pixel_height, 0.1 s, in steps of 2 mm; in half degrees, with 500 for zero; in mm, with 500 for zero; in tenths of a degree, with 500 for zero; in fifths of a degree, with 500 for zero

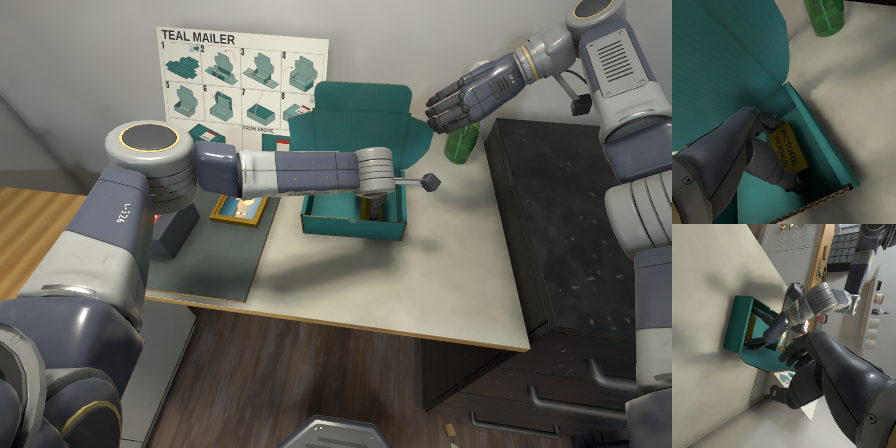R 212 355 536, -42 70 58, -71 14 -69, 40, tips 15 20 124, 21 75 125, 4 75 125, -13 75 122, -27 76 109. L 84 552 480, 0 100 0, -11 0 -99, 96, tips 15 8 124, 21 -102 125, 4 -108 125, -13 -103 122, -28 -100 105. Base. Head 8 52. Camera 1472, 0 79 61, 100 0 0

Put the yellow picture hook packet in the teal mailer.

R446116559500500500501t500500500m500501501r500500500l500500500 L370190488500498500500t500502499i500498499m500499499r500498500l500498499 B500500500 E500500
